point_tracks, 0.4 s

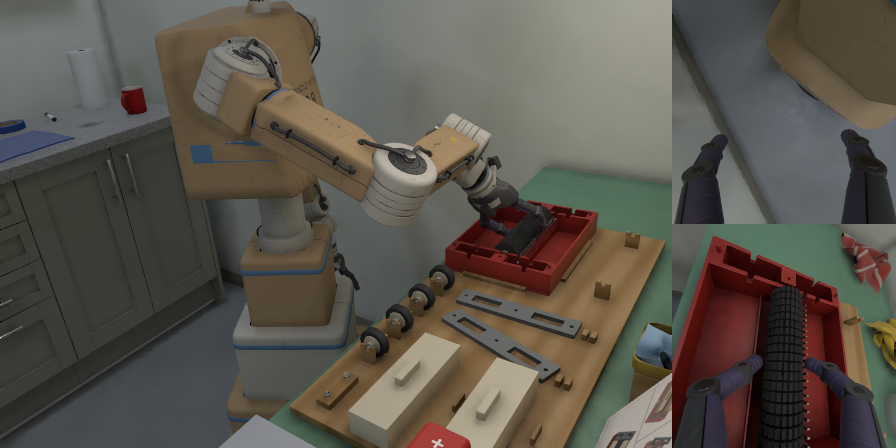R 366 11 1120, 66 54 52, 69 -17 -70, 48, tips 0 -33 145, 0 32 146. L 4 221 1733, 18 89 42, -82 37 -44, 126, tips 0 75 146, 0 -74 147. Base. Camera 1409, -9 -90 -43
0: (489.3, 193.8, 1.057)
1: (505.4, 231.3, 1.143)
2: (537.0, 225.8, 1.096)
3: (0.000, -0.033, 0.145)
4: (0.000, 0.032, 0.146)
10: (329.0, 261.5, 1.683)
11: (316.2, 305.9, 1.700)
12: (355.4, 285.4, 1.765)
13: (0.000, 0.075, 0.146)
14: (0.000, -0.074, 0.147)
base: (0.000, 0.000, 0.000)

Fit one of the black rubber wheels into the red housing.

0: (489.3, 191.6, 1.056)
1: (504.0, 229.6, 1.144)
2: (538.7, 223.4, 1.092)
3: (0.000, -0.034, 0.145)
4: (0.000, 0.034, 0.146)
10: (329.0, 261.5, 1.682)
11: (316.2, 305.9, 1.700)
12: (355.4, 285.4, 1.765)
